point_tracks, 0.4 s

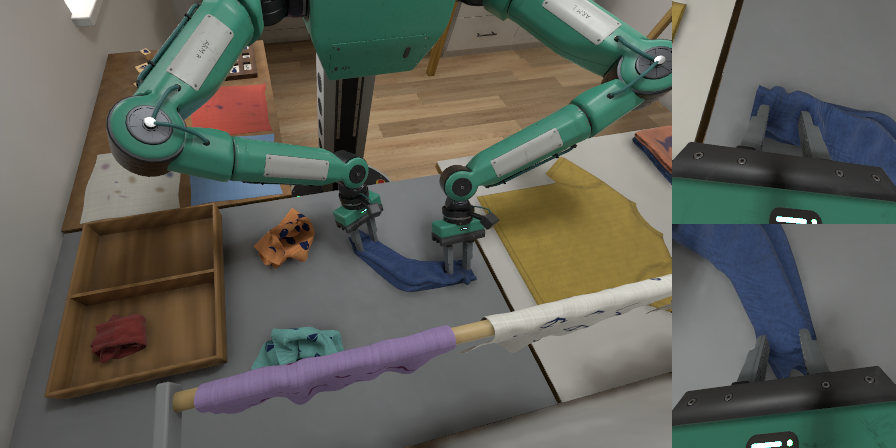R 78 45 798, 26 78 56, -79 51 -35, 37. L 298 103 766, 13 93 33, -97 19 -16, 36. Base. Camera 719, 3 -52 -85
0: (355.2, 201.8, 0.730)
1: (373.9, 234.7, 0.808)
2: (357.0, 246.5, 0.788)
10: (456.9, 219.0, 0.726)
11: (446.5, 267.5, 0.762)
12: (467.2, 262.7, 0.771)
base: (0.000, 0.000, 0.000)

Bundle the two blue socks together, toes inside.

0: (355.4, 200.1, 0.725)
1: (376.0, 232.1, 0.805)
2: (355.3, 246.7, 0.780)
10: (458.8, 216.7, 0.718)
11: (447.6, 265.9, 0.754)
12: (469.6, 260.8, 0.763)
